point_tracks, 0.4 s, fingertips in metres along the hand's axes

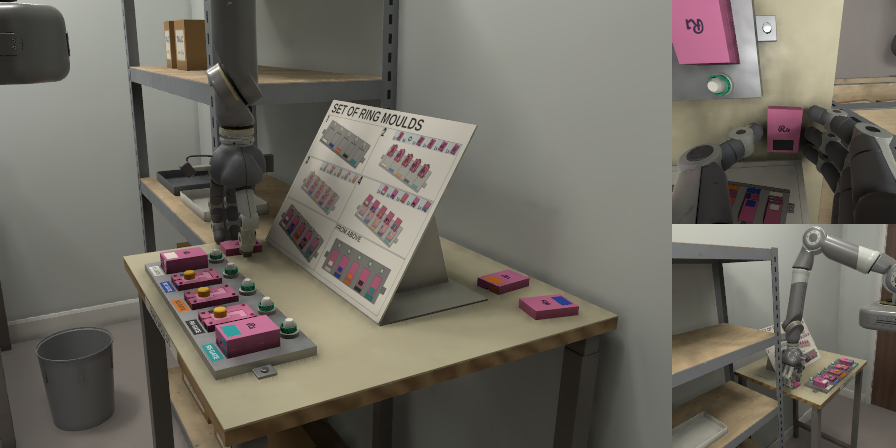R -177 25 1150, -1 95 31, -39 -29 88, 56, tips 0 -41 175, 30 39 178, 0 39 177, -30 39 178. Base. Camera 376, 0 -96 -28
0: (237.2, 173.0, 1.112)
1: (244.7, 242.9, 1.116)
2: (234.4, 230.1, 1.183)
3 thumb: (0.000, -0.041, 0.175)
4 index: (0.030, 0.039, 0.178)
5 middle: (0.000, 0.039, 0.177)
6 ring: (-0.030, 0.039, 0.178)
base: (0.000, 0.000, 0.000)

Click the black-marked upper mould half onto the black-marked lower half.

0: (237.3, 174.6, 1.113)
1: (244.9, 244.5, 1.117)
2: (234.5, 231.5, 1.184)
4 index: (0.030, 0.038, 0.178)
5 middle: (0.000, 0.039, 0.178)
